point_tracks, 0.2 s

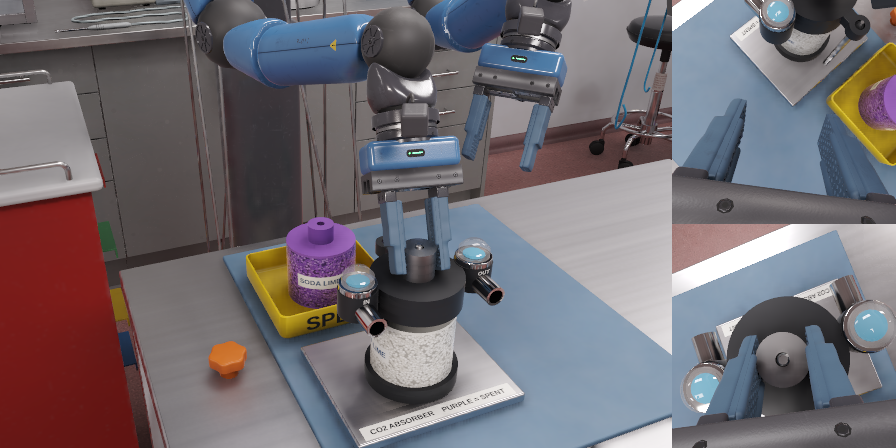R 85 37 724, 10 100 -2, -98 9 -17, 35. L 191 -82 831, -27 96 -1, -88 -24 42, 59. Base. Camera 555, 0 -87 -49
0: (406.7, 143.1, 0.727)
1: (443.7, 256.8, 0.729)
2: (392.2, 262.1, 0.720)
10: (524.3, 54.9, 0.833)
11: (465.6, 146.6, 0.847)
12: (530.7, 159.6, 0.815)
base: (0.000, 0.000, 0.000)

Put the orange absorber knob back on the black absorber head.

0: (405.9, 148.5, 0.731)
1: (437.7, 261.9, 0.732)
2: (396.9, 266.2, 0.725)
10: (524.2, 54.8, 0.833)
11: (465.5, 146.4, 0.848)
12: (530.5, 159.4, 0.815)
